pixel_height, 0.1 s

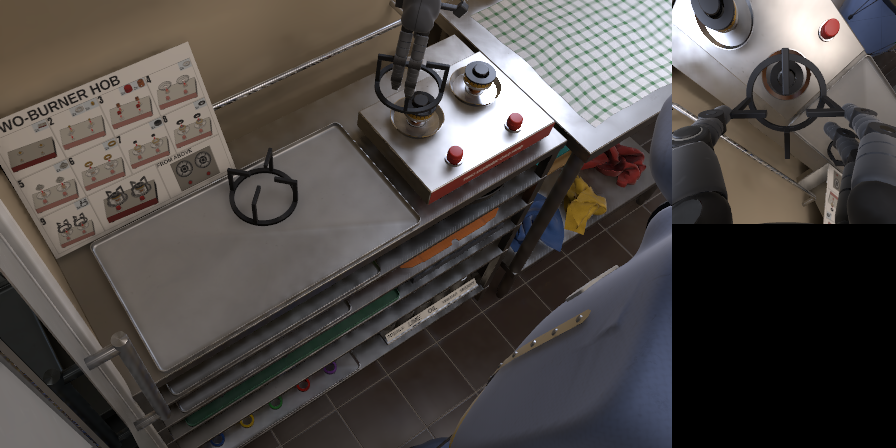R 197 987 1020, -1 100 0, -27 0 -96, 136, tips 0 -81 178, 15 85 178, -15 69 181. Base. Camera 1229, 4 85 53, 100 -4 0

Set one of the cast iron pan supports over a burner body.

R434047244500500499485t500513503i500479505m500500500 B500500500
